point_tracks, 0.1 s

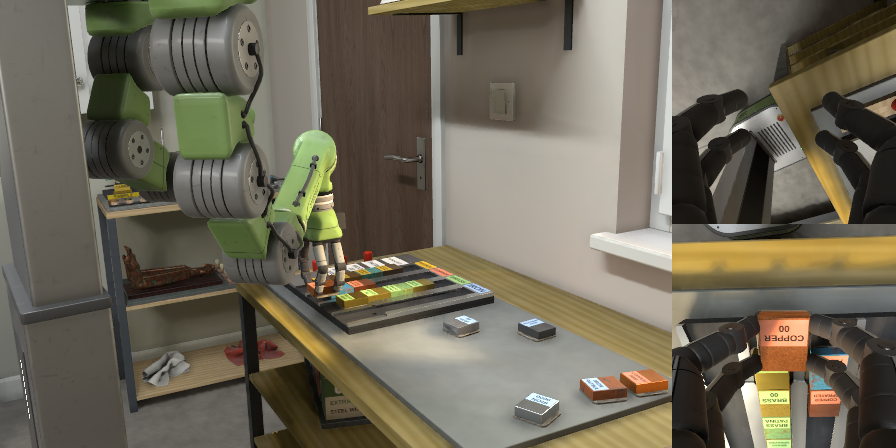R -26 116 1359, 5 97 22, -41 -18 90, 34, tips 19 -25 146, 18 26 146, -18 25 146, -18 -26 146. L -221 2 1643, 4 97 23, 100 -3 -6, 58, tips 18 38 147, 18 -37 147, -18 -37 147, -18 36 147. Base. Camera 498, -4 -97 -23
0: (318.0, 222.4, 1.333)
1: (327.0, 285.8, 1.335)
2: (316.2, 278.7, 1.384)
3: (0.019, -0.025, 0.146)
4: (0.018, 0.026, 0.146)
5: (-0.018, 0.025, 0.146)
6: (-0.018, -0.026, 0.146)
10: (237.9, 173.8, 1.616)
11: (258.1, 223.6, 1.641)
12: (225.2, 224.5, 1.645)
13: (0.018, 0.038, 0.147)
14: (0.018, -0.037, 0.147)
15: (-0.018, -0.037, 0.147)
16: (-0.018, 0.036, 0.147)
base: (0.000, 0.000, 0.000)

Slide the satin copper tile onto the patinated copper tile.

0: (304.6, 222.1, 1.361)
1: (311.7, 283.2, 1.372)
2: (304.1, 277.9, 1.407)
3: (0.019, -0.008, 0.140)
4: (0.018, 0.001, 0.137)
5: (-0.018, -0.001, 0.136)
6: (-0.018, -0.001, 0.137)
10: (237.9, 173.9, 1.615)
11: (258.1, 223.6, 1.640)
12: (225.2, 224.6, 1.645)
13: (0.018, 0.037, 0.147)
16: (-0.018, 0.037, 0.147)
